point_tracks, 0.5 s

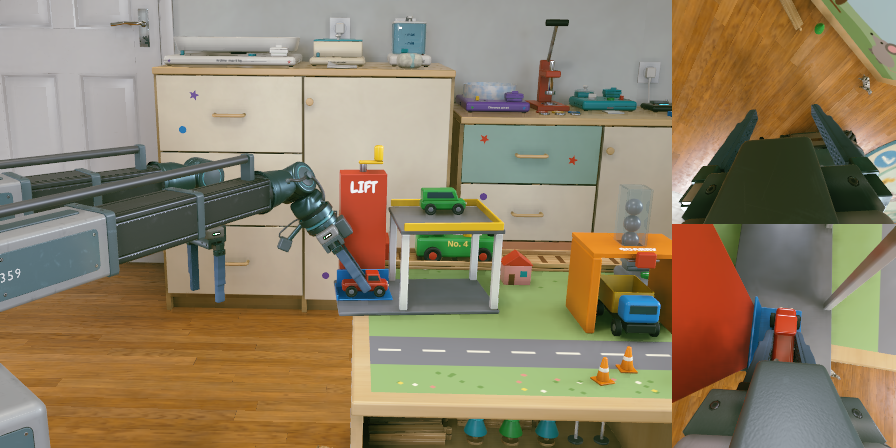R 53 113 1398, 55 80 25, 5 26 -96, 29. L -262 134 1467, -1 97 26, 69 20 -70, 80. Camera 1012, 1 -96 -26
0: (327.8, 232.3, 1.369)
1: (361.1, 277.2, 1.422)
2: (363.5, 285.7, 1.375)
10: (203.9, 232.2, 1.436)
11: (220.2, 295.6, 1.432)
12: (192.6, 282.8, 1.502)

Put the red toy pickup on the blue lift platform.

0: (327.9, 232.3, 1.369)
1: (361.0, 276.1, 1.428)
2: (363.9, 286.7, 1.369)
10: (203.9, 232.1, 1.435)
11: (220.2, 295.5, 1.432)
12: (192.6, 282.6, 1.502)
